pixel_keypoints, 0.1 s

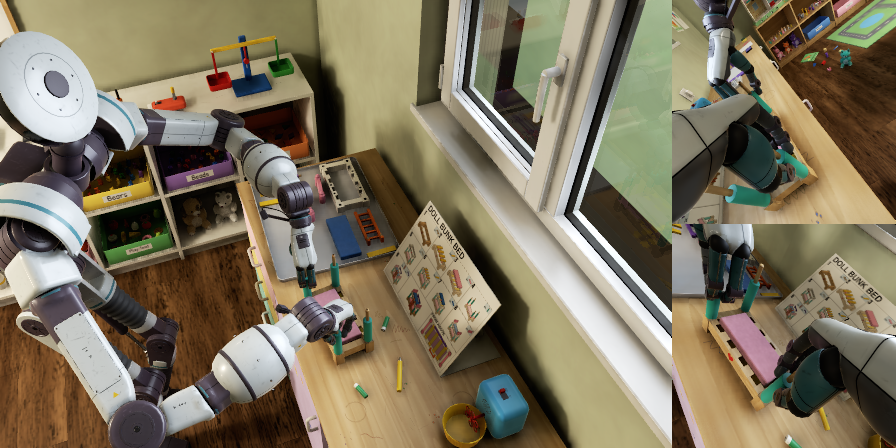R 1 304 1710, 3 70 72, 61 -59 54, 16, tips 21 39 153, 34 75 154, 9 76 154. L -92 161 1859, 6 70 72, -27 -68 68, 15, tips 22 -40 153, 33 -75 154, 9 -76 154. Base. Camera 1564, -5 -70 -71

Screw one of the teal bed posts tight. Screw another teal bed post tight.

R497624500495665503502661496t501510497i499497499m500495498 L465539501469575497468583503t500486496i499504498m500506498 B500500500
